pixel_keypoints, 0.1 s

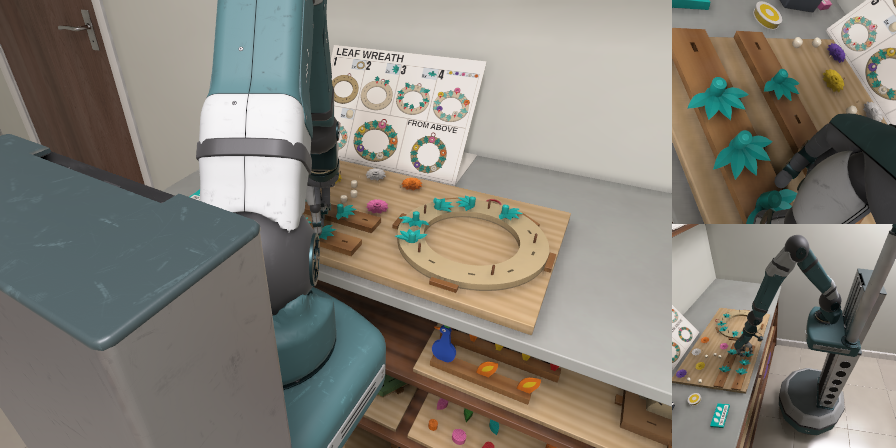R -34 1 974, 1 94 35, 10 -34 93, 15, tips 15 26 125, 15 67 125, 6 44 74. Base. Camera 595, -3 -83 -56

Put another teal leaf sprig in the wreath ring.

R481415501481505504484498496t500506500i500495500m500500500 B500500500
